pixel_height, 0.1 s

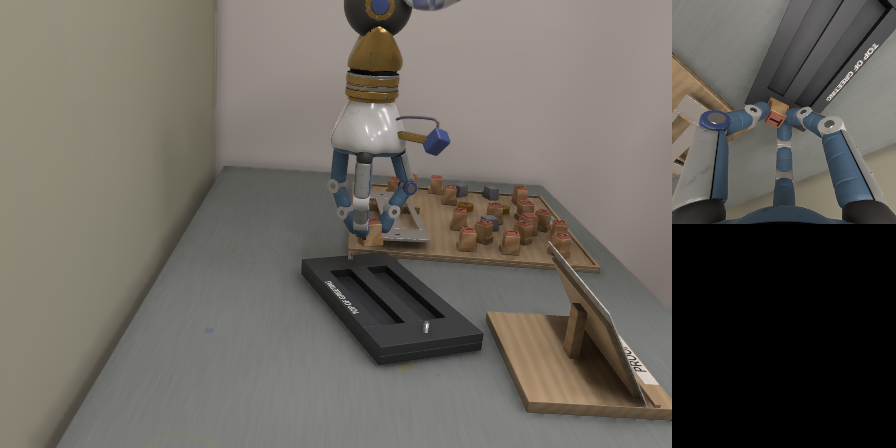R 50 270 805, 1 100 0, -93 1 -38, 15, tips 0 -27 146, 8 5 146, -8 5 147. Base. Camera 347, 2 32 95, 100 -6 0

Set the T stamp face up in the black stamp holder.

R340230075500500501486t500506498i497495497m502496498 B500500500
